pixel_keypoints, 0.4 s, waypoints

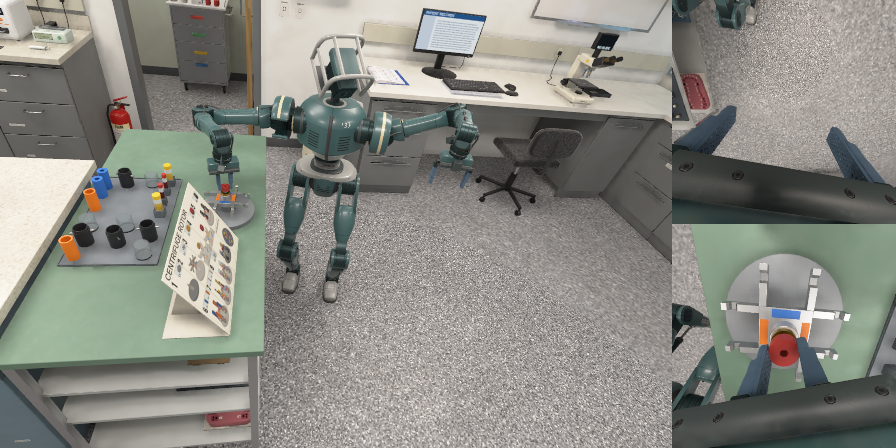R -434 -148 1457, -13 75 65, -91 17 -37, 32. L 419 -158 1412, -13 75 65, 99 16 2, 110. Base. Camera 1034, 13 -75 -65

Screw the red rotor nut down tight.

R387403500393445490384439511 L620396500 B500500500
